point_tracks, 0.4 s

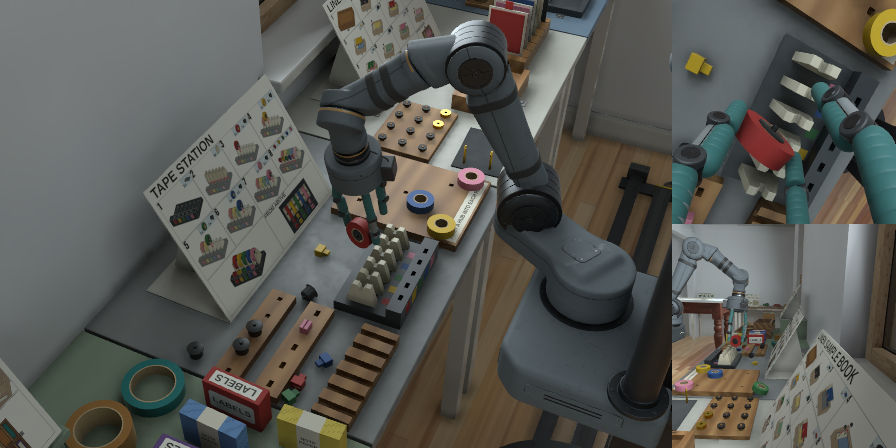R 62 -3 1656, 17 60 78, 67 -65 35, 66. Base. Camera 1232, -1 -74 -67
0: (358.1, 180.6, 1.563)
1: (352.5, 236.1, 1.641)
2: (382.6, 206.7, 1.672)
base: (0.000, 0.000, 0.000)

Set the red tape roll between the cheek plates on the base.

0: (363.8, 204.2, 1.517)
1: (364.5, 252.5, 1.603)
2: (375.2, 233.0, 1.625)
